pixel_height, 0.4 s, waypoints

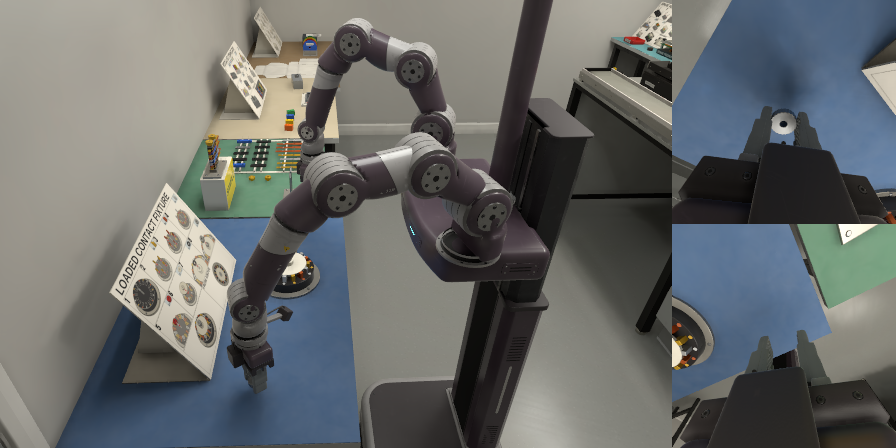R -66 756 1262, 1 100 0, 28 0 96, 33. L -168 834 650, -2 100 -1, -57 0 82, 31. Base. Camera 877, 0 56 83, 100 0 0

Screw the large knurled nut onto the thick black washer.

R313196122500500500500 L268309090501496499470 B500500500
